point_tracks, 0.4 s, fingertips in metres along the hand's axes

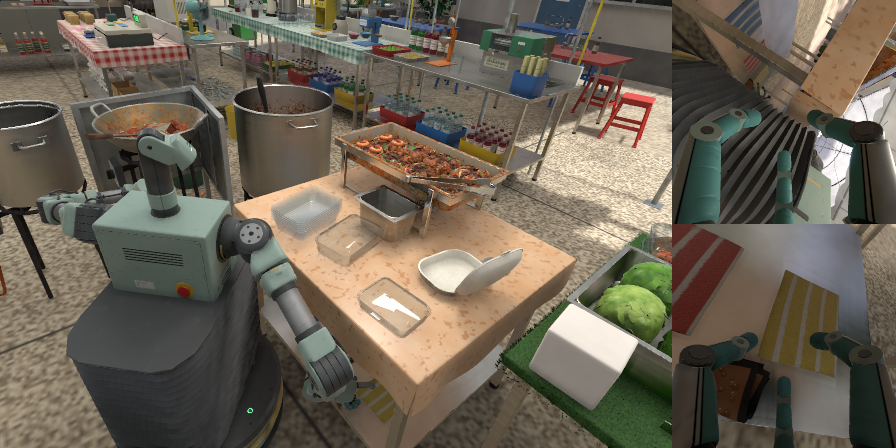R 84 557 1313, 59 36 73, 50 55 -67, 67, tips 0 -42 146, 36 21 146, -36 21 147. L -520 -13 1455, 88 47 -5, 45 -81 38, 60, tips 0 38 147, 33 -19 146, -33 -19 146. Camera 1449, 5 -83 -56
0: (339.4, 386.2, 1.226)
1: (353.0, 377.5, 1.343)
2: (367.1, 399.0, 1.284)
3 thumb: (0.000, -0.042, 0.146)
4 index: (0.036, 0.021, 0.146)
5 middle: (-0.036, 0.021, 0.147)
10: (168.4, 204.8, 1.462)
11: (202.2, 211.1, 1.471)
12: (189.7, 228.4, 1.440)
13 thumb: (0.000, 0.038, 0.147)
14 index: (0.033, -0.019, 0.146)
15 middle: (-0.033, -0.019, 0.146)

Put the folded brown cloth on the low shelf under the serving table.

0: (342.2, 392.4, 1.204)
1: (353.4, 376.3, 1.325)
2: (368.7, 399.0, 1.279)
10: (168.4, 204.8, 1.462)
11: (202.2, 211.1, 1.471)
12: (189.7, 228.3, 1.440)
13 thumb: (0.000, 0.039, 0.147)
